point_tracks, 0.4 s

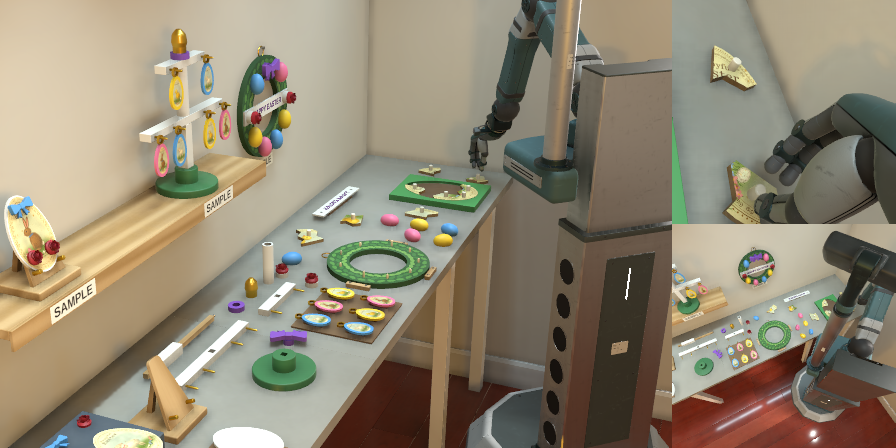R 435 -179 2998, 0 92 38, -31 -37 88, 17, tips 15 31 124, 24 63 125, 6 63 125. Base. Camera 1046, 1 -92 -39
0: (480.6, 126.1, 2.952)
1: (480.9, 166.0, 2.982)
2: (475.5, 162.2, 3.014)
3: (0.015, 0.031, 0.124)
4: (0.024, 0.063, 0.125)
5: (0.006, 0.063, 0.125)
base: (0.000, 0.000, 0.000)

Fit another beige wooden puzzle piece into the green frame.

0: (480.9, 128.5, 2.955)
1: (481.1, 168.4, 2.985)
2: (475.6, 164.4, 3.018)
3: (0.015, 0.030, 0.124)
4: (0.024, 0.064, 0.125)
